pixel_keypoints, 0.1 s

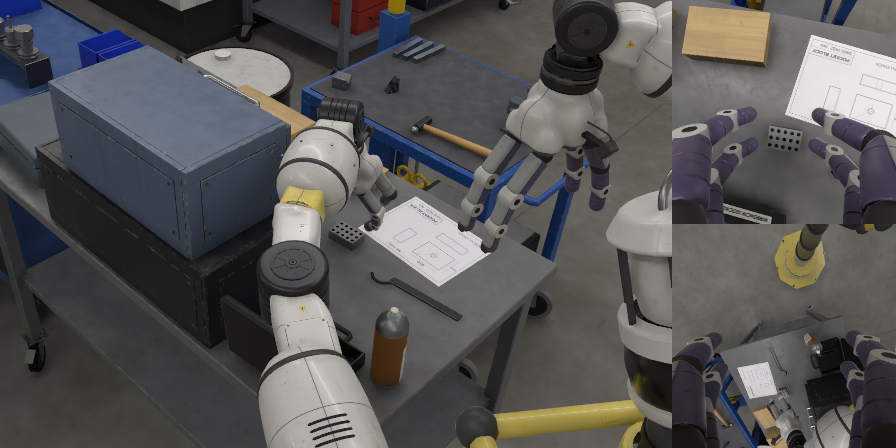R 328 -24 1306, -5 78 63, -86 29 -42, 202, tips 29 -117 235, 29 116 235, -29 116 235, -29 -116 235. L 45 -45 1935, 10 52 85, 86 39 -34, 90, tips 29 58 234, 29 -58 234, -29 -58 235, -29 58 234. Camera 1269, 5 -78 -63

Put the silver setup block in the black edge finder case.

R711386500i500500500m500500500r500500500 L512444509537497508496471509t500500500i500500500m500500500r500500500
